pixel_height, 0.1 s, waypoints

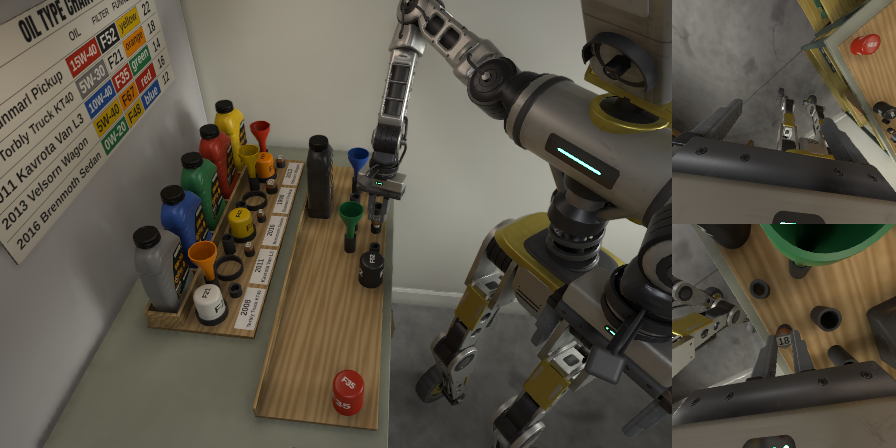R 105 752 812, -6 99 -16, -93 1 37, 20. L 277 457 233, 0 100 0, -50 0 86, 110. Base. Camera 812, 0 69 72, 100 0 0

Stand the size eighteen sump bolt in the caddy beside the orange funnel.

R376214062499511500480 L585376354 B500500500
